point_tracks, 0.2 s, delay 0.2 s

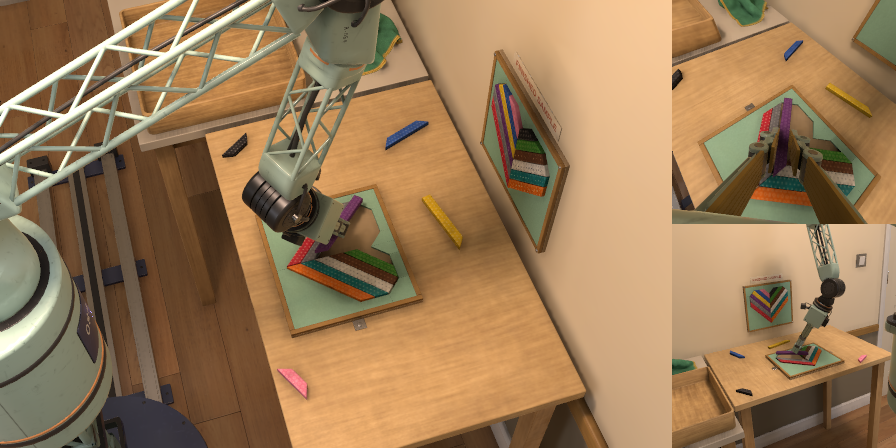R -6 2 1792, 27 13 95, 88 37 -30, 19. Camera 2343, -3 -58 -82
0: (314.4, 215.6, 1.677)
1: (323.4, 220.2, 1.798)
2: (340.6, 227.5, 1.786)

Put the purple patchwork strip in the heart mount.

0: (315.0, 220.4, 1.690)
1: (327.6, 225.7, 1.808)
2: (336.3, 229.3, 1.802)
